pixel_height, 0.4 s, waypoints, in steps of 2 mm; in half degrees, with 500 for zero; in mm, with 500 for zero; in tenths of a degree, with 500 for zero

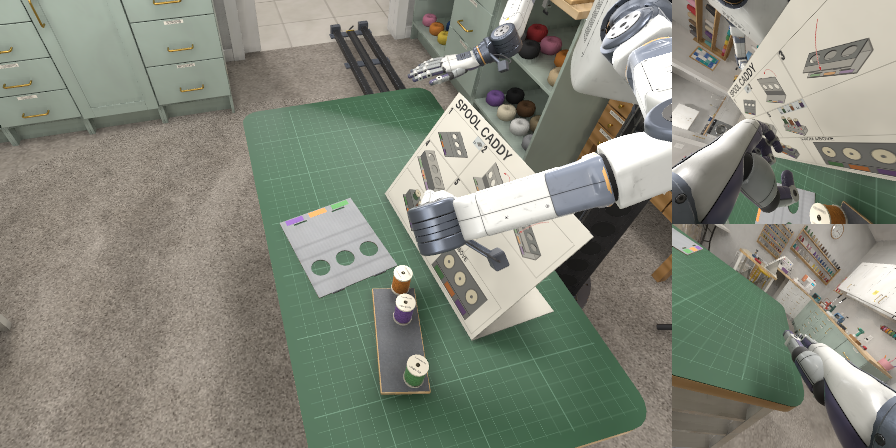R 316 774 1175, -29 96 0, -96 -29 1, 30, tips 56 104 74, 27 144 97, 4 153 102, -17 145 98, -40 122 85. L 189 662 533, -11 97 24, -52 15 -84, 16, tips 17 -25 106, 17 -69 107, 6 -43 74, -10 -40 66, -21 -39 60. Base. Camera 1593, 0 76 65, 100 0 0

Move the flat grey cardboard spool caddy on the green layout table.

R439091410500500500499t500500500r500500500 L400182474506519504501t500500500i500500500m500500500r500500500l499500500 B500500500
